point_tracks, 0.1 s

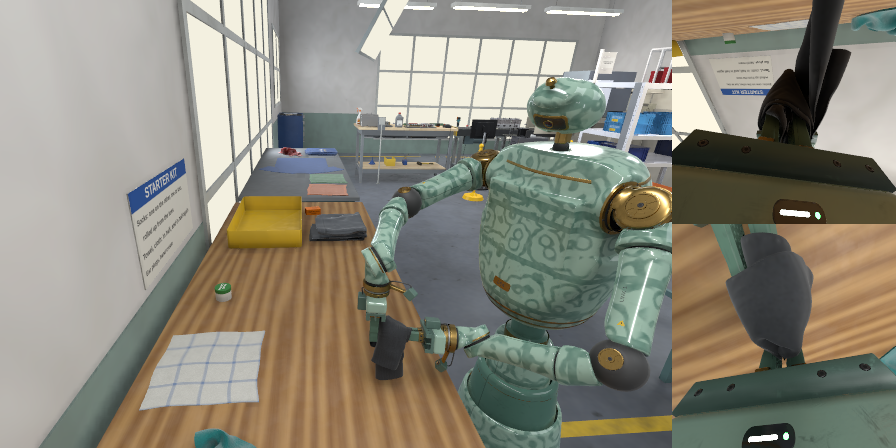R 96 285 930, -3 96 28, -10 28 -96, 7. L 147 277 929, -99 -8 9, -9 6 -99, 12. Base. Camera 1518, 2 -93 -36
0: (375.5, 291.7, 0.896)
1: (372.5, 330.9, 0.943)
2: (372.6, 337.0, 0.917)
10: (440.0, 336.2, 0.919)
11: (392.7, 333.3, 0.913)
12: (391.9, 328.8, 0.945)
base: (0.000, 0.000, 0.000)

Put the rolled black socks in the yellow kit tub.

0: (375.3, 291.6, 0.896)
1: (372.5, 331.1, 0.943)
2: (372.5, 336.8, 0.918)
10: (442.9, 336.6, 0.918)
11: (395.7, 333.7, 0.913)
12: (394.8, 329.2, 0.945)
